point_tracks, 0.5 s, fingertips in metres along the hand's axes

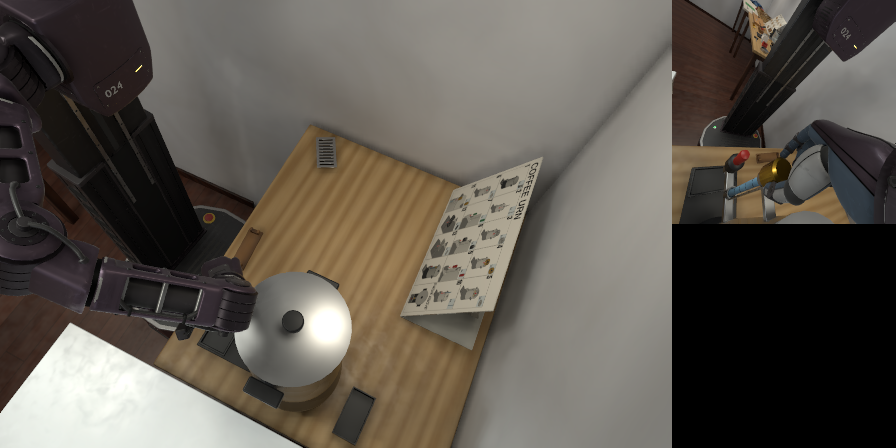R -207 121 851, -5 47 88, -42 -81 41, 21, tips 13 15 105, 13 63 106, 5 36 62, -8 34 55, -18 33 50. Base. Camera 1152, 5 -47 -88
0: (207.9, 264.1, 0.745)
1: (224.3, 299.9, 0.843)
2: (217.0, 280.0, 0.859)
3 thumb: (0.013, 0.015, 0.105)
4 index: (0.013, 0.063, 0.106)
5 middle: (0.005, 0.036, 0.062)
6 ring: (-0.008, 0.034, 0.055)
7 little: (-0.018, 0.033, 0.050)
base: (0.000, 0.000, 0.000)

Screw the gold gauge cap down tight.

0: (207.5, 264.5, 0.745)
1: (223.1, 298.4, 0.844)
2: (217.2, 282.3, 0.858)
3 thumb: (0.013, 0.022, 0.105)
4 index: (0.013, 0.057, 0.106)
6 ring: (-0.008, 0.034, 0.056)
7 little: (-0.017, 0.033, 0.050)
